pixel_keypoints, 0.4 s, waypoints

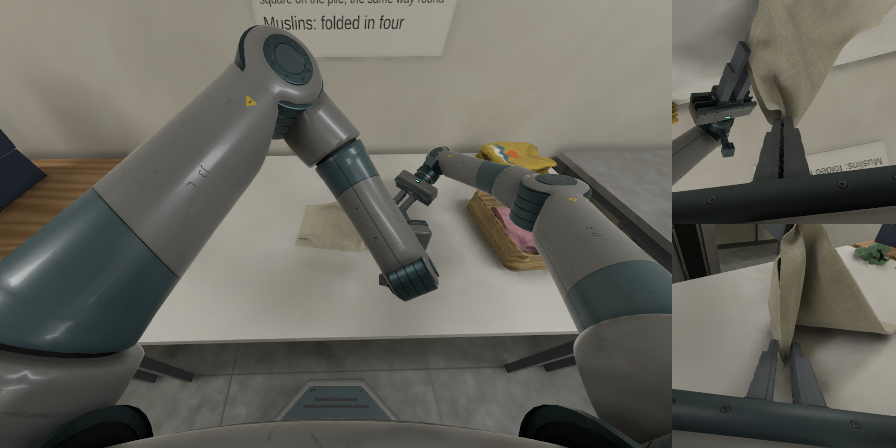R 156 -13 725, -68 73 -3, -64 -58 50, 17. L 124 -57 596, 0 -54 84, -100 -7 -4, 2. Base. Head 0 49. Camera 576, 0 -66 -75

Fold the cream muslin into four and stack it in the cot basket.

R573451500552497504545489497 L556504500543465500550466499 B500500500 E500499
